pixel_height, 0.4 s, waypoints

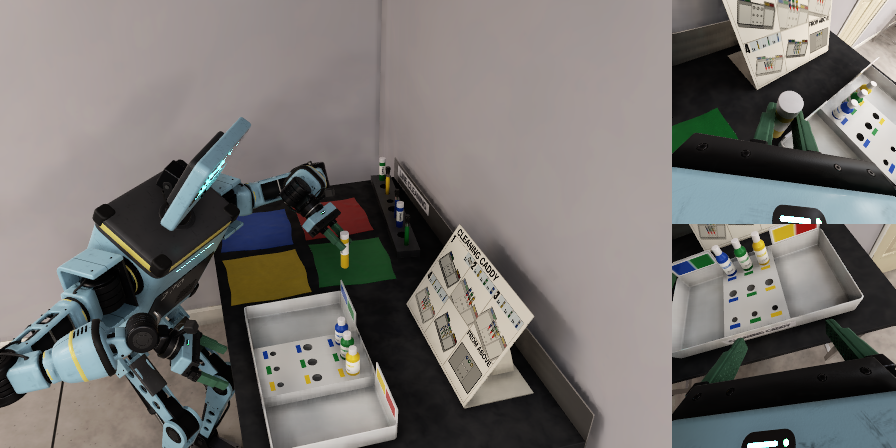R -290 1063 1085, 76 64 13, 17 0 -99, 110. L 6 1006 1517, 68 58 -46, -57 1 -82, 23. Base. Camera 1216, -1 53 85, 100 2 0

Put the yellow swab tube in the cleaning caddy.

R221365153 L316268208499527500492 B500500500
